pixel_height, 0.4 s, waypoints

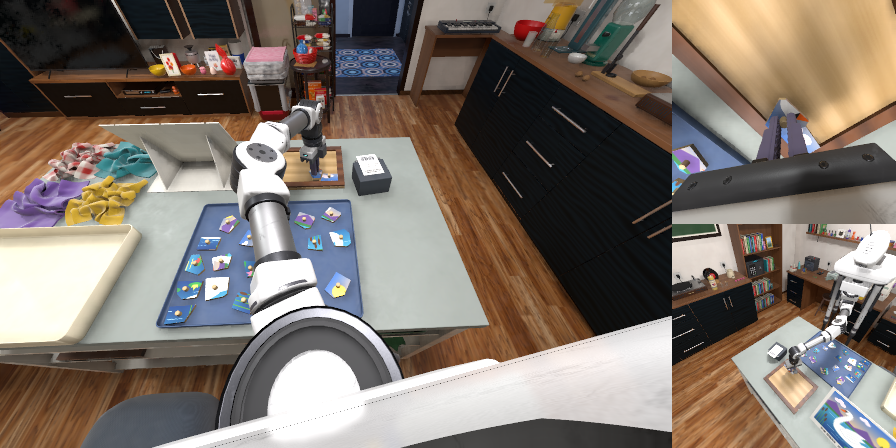R -80 562 680, 0 100 0, 39 0 92, 10. Base. Camera 610, 0 80 60, 100 0 0

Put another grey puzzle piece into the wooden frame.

R314170045500500500490 B500500500
